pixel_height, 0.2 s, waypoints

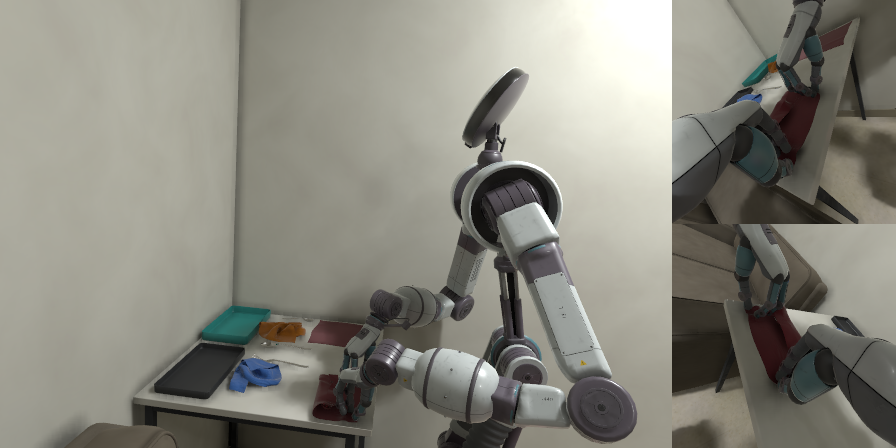R 111 685 1350, 0 100 0, -80 0 -60, 0, tips 21 55 150, 30 67 154, 7 67 152. L 87 684 1161, -7 99 9, 58 11 -81, 13, tips 22 -44 151, 30 -76 154, 6 -79 155. Base. Camera 704, 1 14 99, 100 -6 0

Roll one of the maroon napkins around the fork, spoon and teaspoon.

R357378019t502508497i499492497m500499500 L352412017500500500497t500497499i500505499m500503499 B500500500
